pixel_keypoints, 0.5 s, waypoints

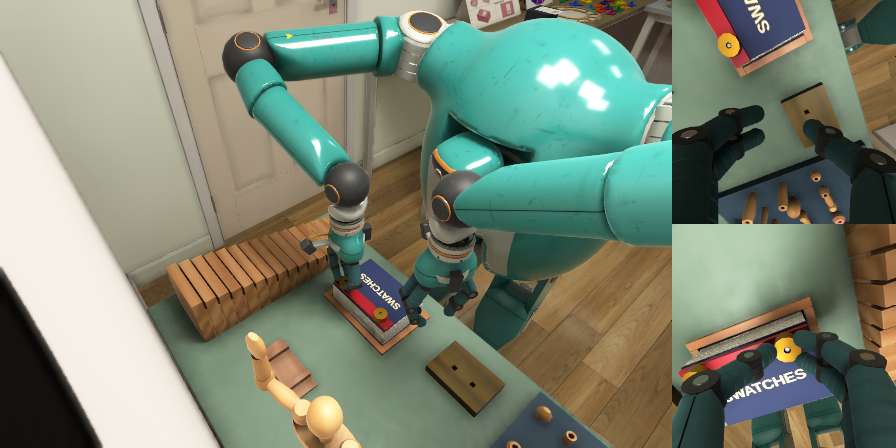R 20 108 812, 1 73 69, -35 -64 68, 15, tips 0 -15 144, 12 16 146, -12 18 147. L 160 141 669, 2 73 68, 99 -13 11, 34, tips 0 26 146, 12 -25 147, -12 -25 146. Base. Camera 1472, -1 -73 -68

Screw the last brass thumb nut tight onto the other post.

R507517501504586508511577493t500502500i500497500m500493498 L609554500612624499583632500t500500500i500500500m500500501 B500500500
